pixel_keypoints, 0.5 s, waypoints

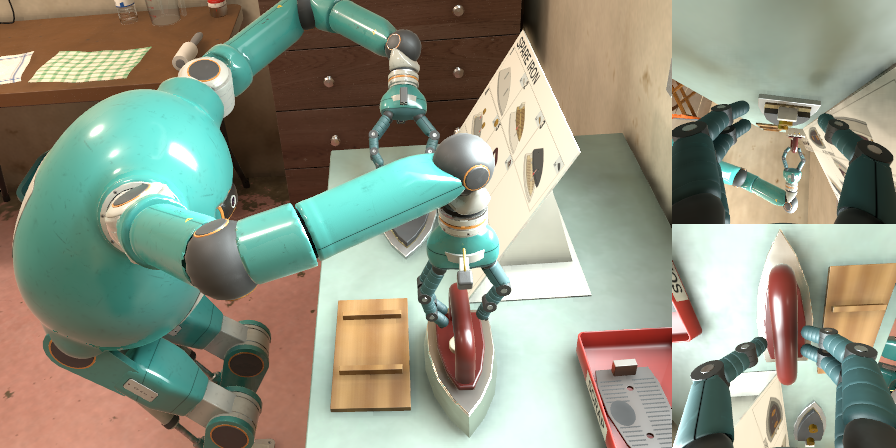R 171 117 1041, 9 80 59, -99 5 9, 37, tips 0 -27 145, 12 27 147, -12 26 147. L 130 -123 1481, -2 97 -23, 100 0 -7, 76, tips 0 47 146, 12 -46 146, -12 -46 147. Base. Camera 830, -9 -80 -59

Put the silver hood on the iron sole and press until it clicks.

R625525500640628501608629500t500507500i500492500m500492500 L566316500592403500540404500t500500500i500500500
